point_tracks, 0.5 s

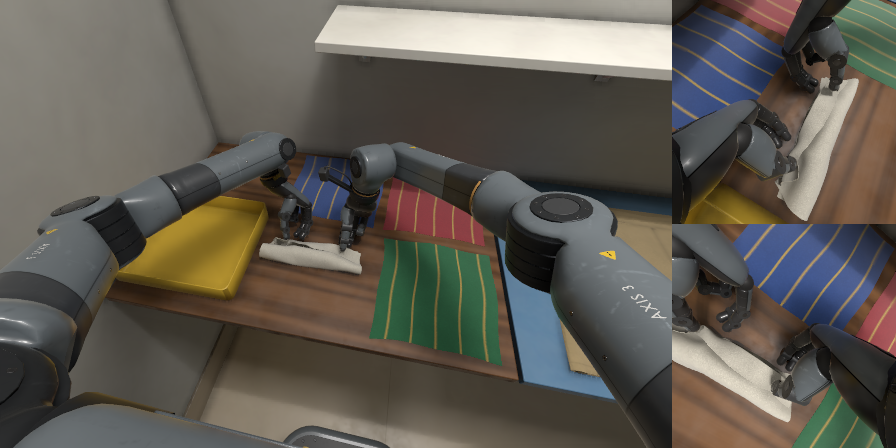R 21 46 735, -23 96 18, 12 -16 98, 25, tips 17 26 123, 25 67 125, 6 68 125, -13 41 66. L -106 25 757, -11 98 14, -68 3 -74, 23, tips 16 -26 124, 25 -68 124, 6 -65 122, -13 -40 66. Base. Head 11 50. Camera 627, 0 -64 -77
0: (355.5, 194.0, 0.714)
1: (342.5, 244.0, 0.713)
2: (344.3, 240.0, 0.757)
3: (0.017, 0.026, 0.123)
4: (0.025, 0.067, 0.125)
5: (0.006, 0.068, 0.125)
6: (-0.013, 0.041, 0.066)
10: (297.4, 185.0, 0.740)
11: (285.8, 233.3, 0.741)
12: (299.4, 232.4, 0.773)
13: (0.016, -0.026, 0.124)
14: (0.025, -0.068, 0.124)
15: (0.006, -0.065, 0.122)
16: (-0.013, -0.040, 0.066)
base: (0.000, 0.000, 0.000)
head: (0.199, 0.880)

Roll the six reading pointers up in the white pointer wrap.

0: (356.0, 189.0, 0.709)
1: (342.9, 239.2, 0.709)
2: (344.6, 235.5, 0.753)
3: (0.017, 0.025, 0.124)
4: (0.025, 0.068, 0.125)
5: (0.006, 0.067, 0.125)
6: (-0.014, 0.040, 0.066)
10: (297.7, 180.8, 0.737)
11: (285.0, 229.4, 0.735)
12: (300.6, 228.7, 0.772)
14: (0.026, -0.068, 0.124)
15: (0.006, -0.078, 0.126)
